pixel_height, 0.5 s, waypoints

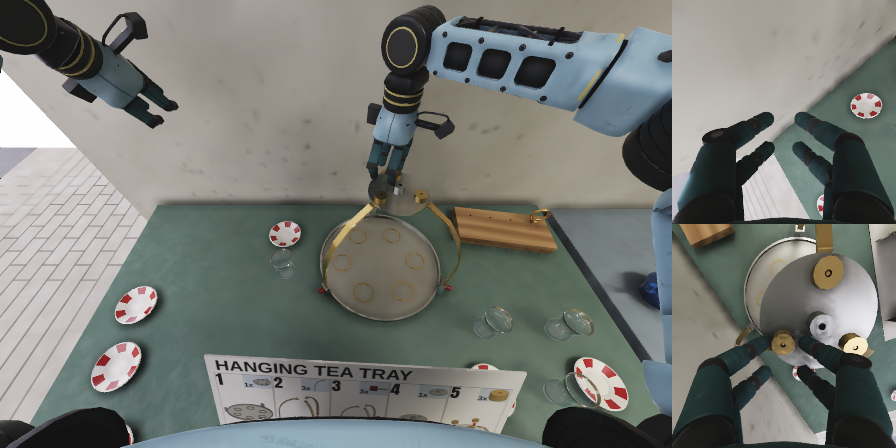R 105 335 401, 0 100 0, -45 0 -89, 29, tips 19 -23 130, 19 23 131, -19 22 131, -19 -22 131. L -326 226 450, 0 77 64, 71 45 -54, 21, tips 19 18 131, 19 -18 131, -19 -18 131, -19 18 131. Base. Head 0 52. Camera 634, 0 79 61, 100 0 0

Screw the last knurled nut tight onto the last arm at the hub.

R386169299500500500491t500505500i500495500m500495500r500505500 L155103409500500500501t500500500i500499500m500499500r500500500 B500500500
